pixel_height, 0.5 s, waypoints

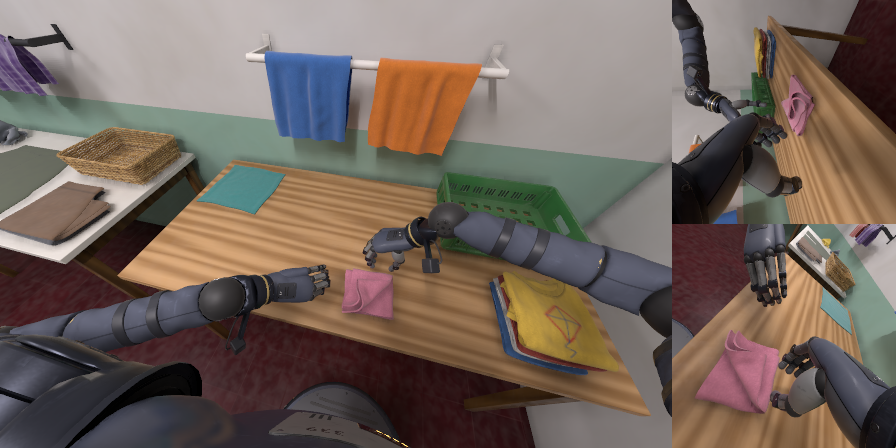R 125 525 321, 3 100 -2, -94 3 34, 35, tips 15 22 124, 21 72 125, 4 72 125, -13 73 122, -27 75 109. L -75 527 279, 12 70 71, -99 2 15, 63, tips 15 -8 125, 21 -86 125, 4 -86 125, -13 -87 122, -28 -88 109. Base. Head 14 48. Camera 628, 0 74 67, 100 0 0

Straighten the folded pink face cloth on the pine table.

R364276078497504494501t500500500i500500500m500500500r500500500l500499500 L290269094465495504509t500505500i500495500m500496500r500496500l500496499 B500500500 E499500
